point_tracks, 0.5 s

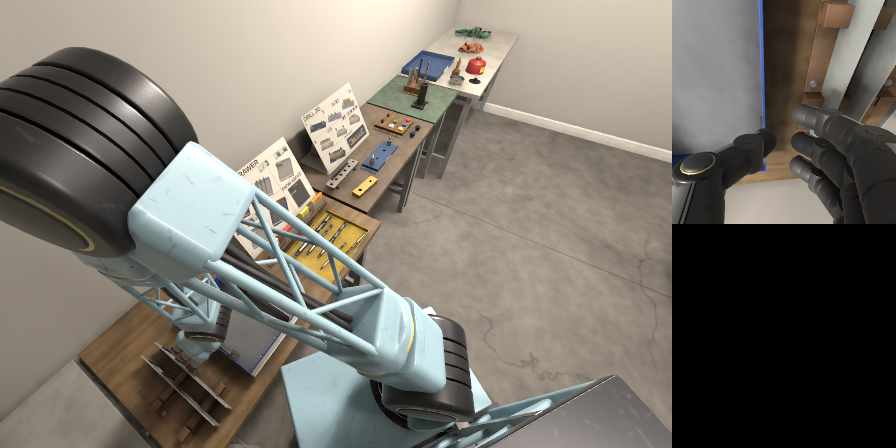R -381 338 799, -42 50 76, -51 56 -65, 14, tips 0 -20 176, 30 17 178, 0 18 178, -30 18 178. Camera 942, 0 -63 -78
0: (203.9, 332.9, 0.708)
1: (205.9, 336.7, 0.810)
2: (196.0, 346.7, 0.788)
3: (0.000, -0.020, 0.176)
4: (0.030, 0.017, 0.178)
5: (0.000, 0.018, 0.178)
6: (-0.030, 0.018, 0.178)

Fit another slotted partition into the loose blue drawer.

0: (160.1, 375.4, 0.648)
1: (175.8, 372.8, 0.756)
2: (164.8, 385.0, 0.736)
6: (-0.030, 0.017, 0.178)
